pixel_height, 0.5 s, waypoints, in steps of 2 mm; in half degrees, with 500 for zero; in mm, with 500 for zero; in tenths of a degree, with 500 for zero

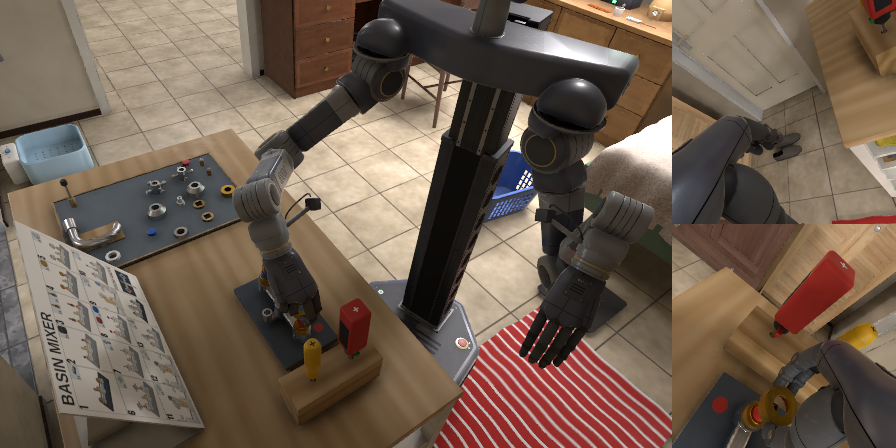R -37 733 518, 0 100 3, 59 2 -81, 32, tips 16 22 124, 23 69 126, 6 69 125, -10 43 56, -22 42 51. L 393 677 441, 0 100 0, 62 0 78, 96, tips 15 12 123, 21 -106 124, 4 -106 125, -13 -107 122, -28 -104 102. Base. Camera 1693, 3 70 72, 100 -4 0

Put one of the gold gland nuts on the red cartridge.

R301317462500500500486t501521495i499489496m500490497r501499500l500500500 L539329508500500499500 B500500500
